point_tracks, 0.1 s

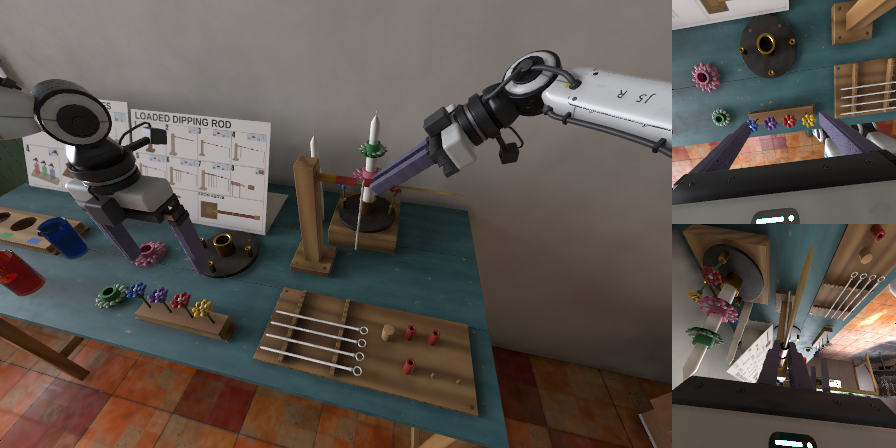R 81 -76 517, -69 41 60, -23 66 -71, 15. L -303 62 493, 0 73 68, 98 15 -16, 128. Base. Camera 553, 0 -73 -68
0: (436.9, 145.2, 0.445)
1: (379.6, 177.3, 0.530)
2: (377.4, 187.6, 0.505)
10: (131.3, 205.6, 0.411)
11: (202.5, 264.9, 0.482)
12: (129.4, 250.8, 0.505)
base: (0.000, 0.000, 0.000)

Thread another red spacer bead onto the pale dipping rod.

0: (429.6, 144.3, 0.448)
1: (374.0, 174.9, 0.536)
2: (370.8, 188.4, 0.503)
10: (131.2, 205.6, 0.412)
11: (202.4, 264.9, 0.482)
12: (129.4, 250.8, 0.505)
